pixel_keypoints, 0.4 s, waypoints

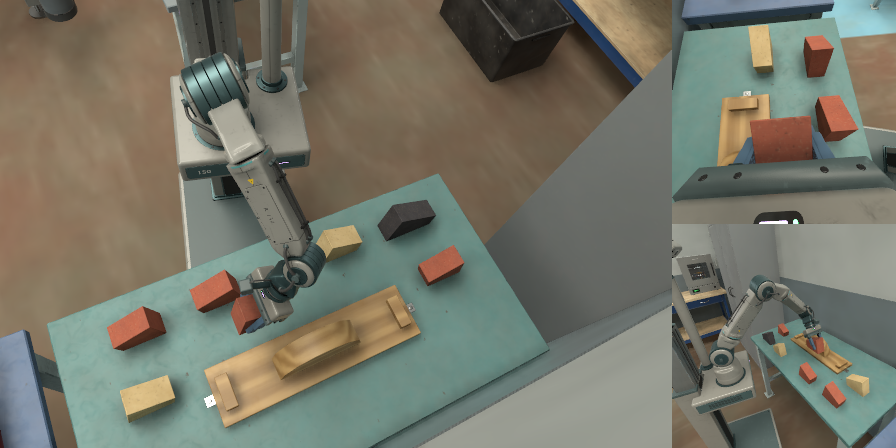R -193 197 1072, -60 54 59, -43 -84 34, 55. Base. Camera 1234, 11 -43 -90

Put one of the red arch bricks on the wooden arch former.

R433666499409722498398682495 B500500500
